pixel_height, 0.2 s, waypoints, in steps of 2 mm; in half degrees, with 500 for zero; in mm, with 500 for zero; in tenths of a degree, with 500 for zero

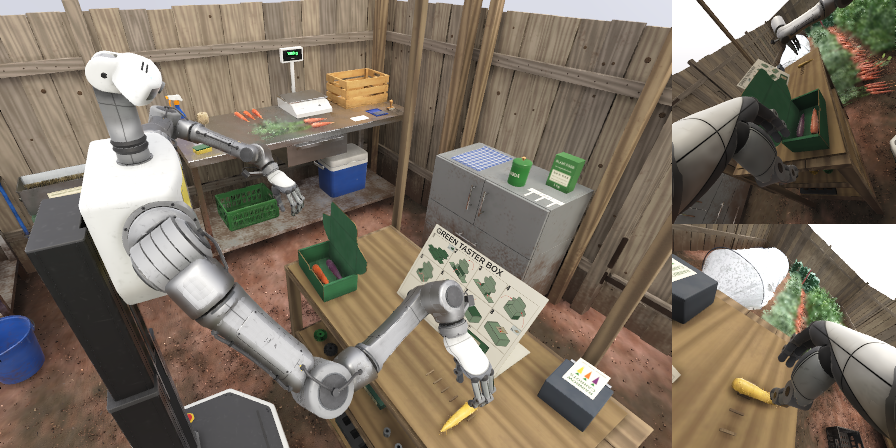R 323 825 510, 4 100 -8, 46 -9 -88, 44, tips 14 21 134, 25 81 135, 7 80 135, -11 81 131. L -176 754 1179, 14 99 -10, -80 17 58, 47, tips 13 -19 134, 25 -82 135, 6 -83 135, -12 -83 131. Base. Camera 1822, 0 57 82, 100 0 0

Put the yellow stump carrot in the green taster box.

R466403463509494504500t500500500 L287209534500500500499t500500499i500499500m500500500r500500500 B499500500
